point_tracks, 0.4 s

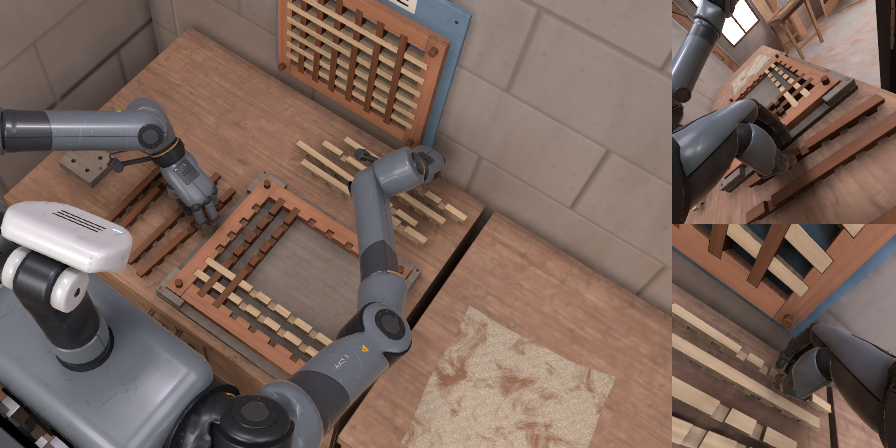R 160 -90 1615, -3 44 90, 63 -69 37, 7, tips 17 36 122, 25 60 124, 6 60 123, -13 40 65. L -275 -17 1534, -2 52 86, -77 -56 32, 19, tips 17 -29 124, 25 -64 124, 6 -64 124, -13 -40 66. Base. Camera 2264, 7 -48 -87
0: (420.9, 148.3, 1.507)
1: (409.2, 183.7, 1.610)
2: (417.0, 174.8, 1.620)
3: (0.017, 0.036, 0.122)
4: (0.025, 0.060, 0.124)
5: (0.006, 0.060, 0.123)
6: (-0.013, 0.040, 0.065)
10: (185.2, 179.8, 1.432)
11: (186.8, 209.0, 1.540)
12: (200.9, 220.0, 1.528)
13: (0.017, -0.029, 0.124)
14: (0.025, -0.064, 0.124)
15: (0.006, -0.064, 0.124)
16: (-0.013, -0.040, 0.066)
base: (0.000, 0.000, 0.000)

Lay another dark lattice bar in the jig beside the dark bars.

0: (421.6, 148.0, 1.509)
1: (408.4, 185.2, 1.610)
2: (419.2, 172.7, 1.624)
3: (0.016, 0.029, 0.124)
4: (0.025, 0.064, 0.124)
5: (0.006, 0.064, 0.124)
6: (-0.013, 0.040, 0.066)
10: (185.2, 179.8, 1.432)
11: (186.7, 209.0, 1.540)
12: (201.0, 220.1, 1.528)
14: (0.025, -0.065, 0.124)
15: (0.006, -0.065, 0.124)
16: (-0.013, -0.040, 0.067)
